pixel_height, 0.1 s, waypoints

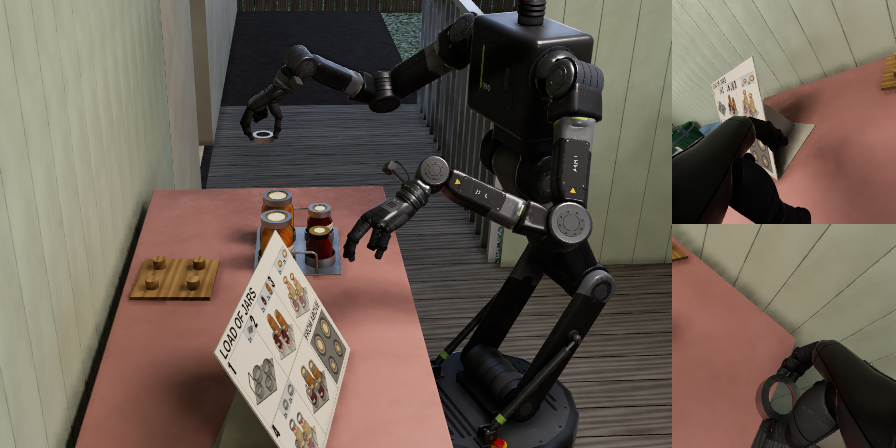R -191 838 2244, 0 100 0, -99 0 -11, 49, tips 15 15 124, 23 78 125, 6 79 125, -10 43 56, -22 42 51. L 68 883 1647, -31 94 -15, 69 33 64, 77, tips 15 -1 124, 24 -93 126, 7 -93 125, -10 -40 66, -21 -39 60. Base. Camera 1026, 0 44 90, 100 -1 0

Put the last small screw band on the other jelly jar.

R277130207500510500485t503535491i498482496m500482495r500500500l500500500 L358237160508488505501t500501500i500500500m500499501r500500500l500500500 B499500500
